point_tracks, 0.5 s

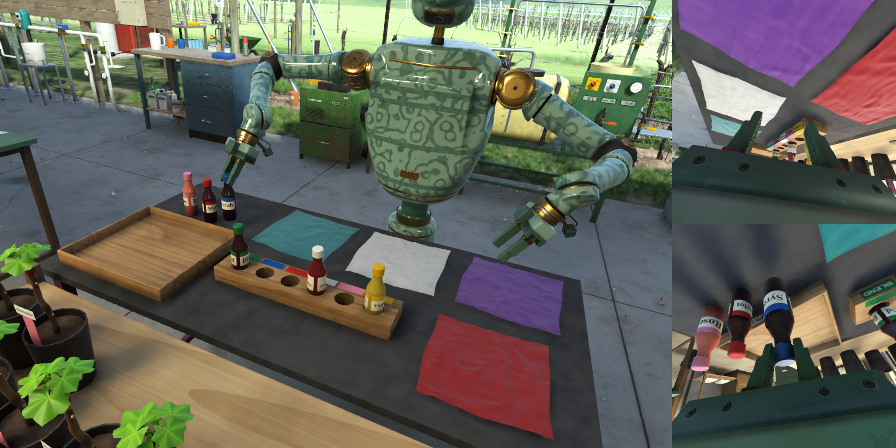R -331 -135 1257, -44 90 2, 72 36 -59, 26. L 398 61 995, -61 65 46, -17 46 -87, 59. Base. Camera 666, 5 -88 -48
0: (243.3, 142.8, 1.254)
1: (222.0, 176.2, 1.270)
2: (230.7, 180.8, 1.243)
10: (542.0, 215.6, 0.940)
11: (503.3, 257.1, 0.961)
12: (497.5, 240.1, 1.030)
base: (0.000, 0.000, 0.000)

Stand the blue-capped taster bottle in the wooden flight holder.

0: (268.2, 138.4, 1.195)
1: (247.4, 174.8, 1.203)
2: (256.7, 178.5, 1.184)
10: (542.2, 215.7, 0.940)
11: (503.4, 257.1, 0.961)
12: (497.6, 240.2, 1.030)
